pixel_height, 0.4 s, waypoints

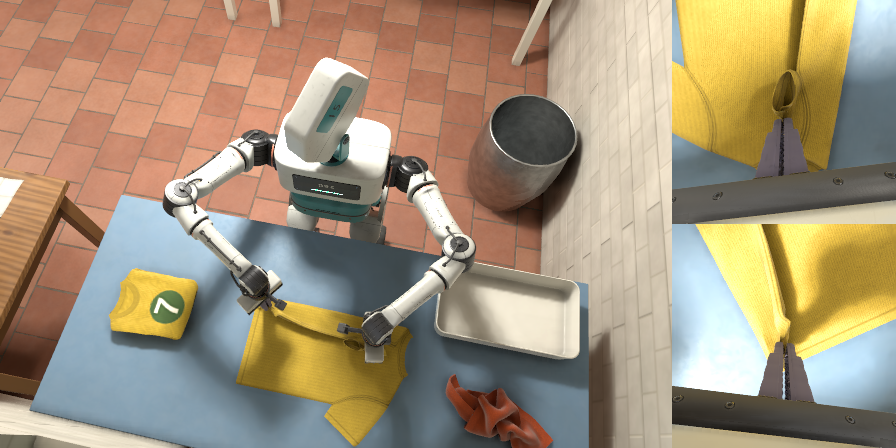R -203 1498 391, 0 100 0, -71 1 -70, 4. L 111 1467 259, 0 100 0, 1 0 100, 2. Base. Camera 1536, 1 91 41, 100 -1 0

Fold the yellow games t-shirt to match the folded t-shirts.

R266307025500520500502 L367353032500494500498 B500500500
